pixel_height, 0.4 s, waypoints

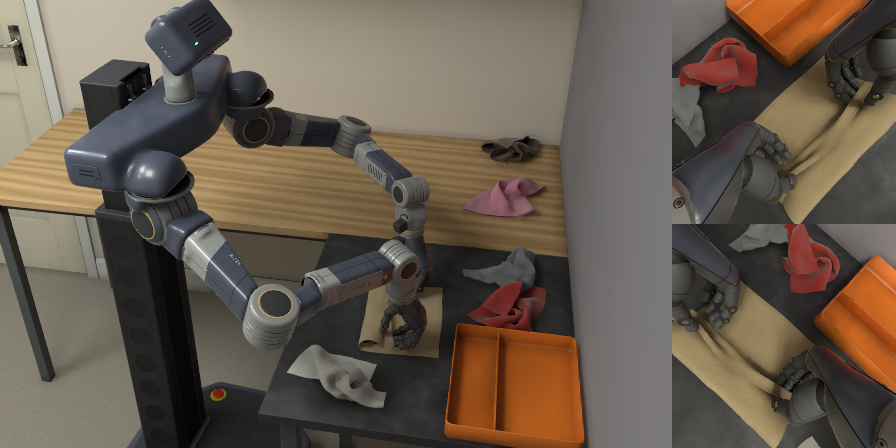R 106 1103 1291, -50 85 17, 87 50 7, 18, tips 15 30 125, 21 63 126, 4 63 125, -12 63 122, -28 65 110. L 132 1102 1452, -53 85 0, -79 -50 37, 19, tips 15 -29 124, 21 -63 126, 4 -64 125, -12 -63 122, -28 -65 109. Base. Camera 1129, -1 54 84, 100 1 0

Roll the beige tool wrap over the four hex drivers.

R391330027500500500501t500499500i500500500m500500500r500500500l500500500 L397285028500500500499t500500500i500500500m500500500r500500500l500499500 B500500500
